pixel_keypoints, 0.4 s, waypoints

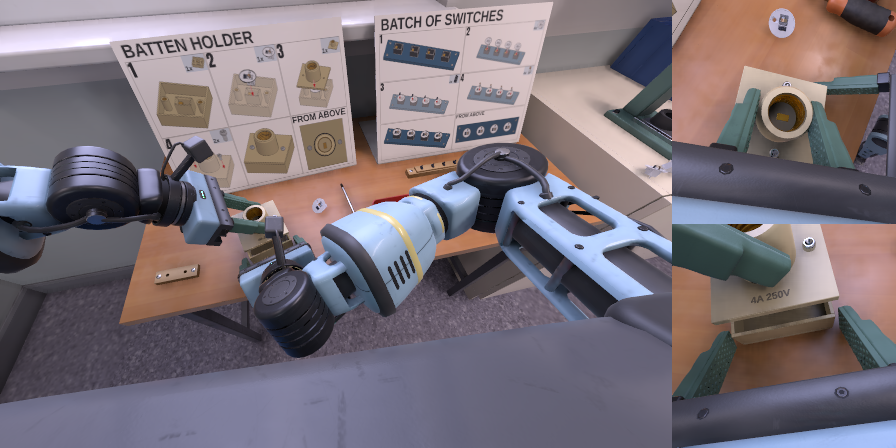R -124 56 448, -38 -21 90, 87 -41 27, 94. L -145 -12 423, 59 13 80, 49 73 -48, 43. Camera 426, 0 -54 -84

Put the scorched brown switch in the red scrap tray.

R446578435405560448463519453 L336463485417501490409470482
